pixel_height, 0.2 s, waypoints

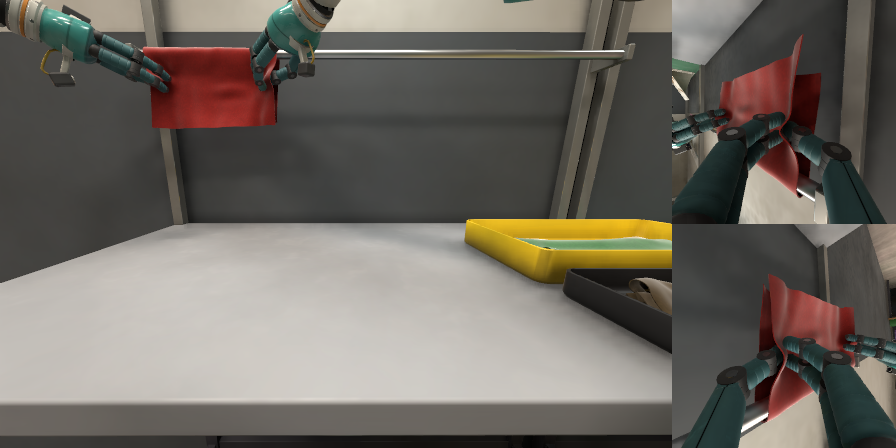R -140 -179 528, -65 39 65, -71 0 -70, 0, tips 0 -6 147, 12 7 148, -12 6 148. L -354 -175 525, 68 31 67, -70 -1 72, 0, tips 0 7 147, 12 -7 148, -12 -7 148. Base. Head 0 13. Camera 134, 0 22 98, 100 0 0

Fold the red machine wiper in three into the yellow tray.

R265078313500500500501t500506497i500494497m500494497 L157080310500500500501t500494497i500506497m500506497 B500500500 E500501
